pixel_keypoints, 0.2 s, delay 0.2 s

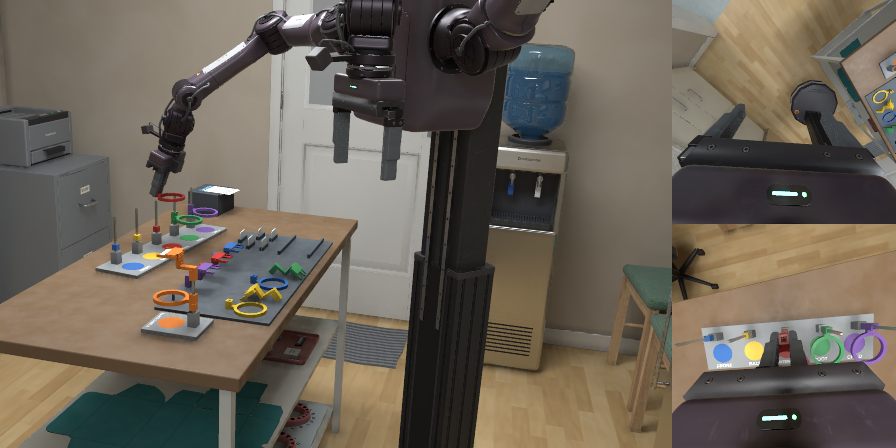R -493 -92 1991, -37 85 37, 34 -24 91, 13. L 39 -87 1027, -5 96 28, -53 -26 81, 110. Base. Camera 661, 5 -96 -28

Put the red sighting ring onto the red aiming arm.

R334403502320461505323459499 L532279500502395500553421500 B500500500
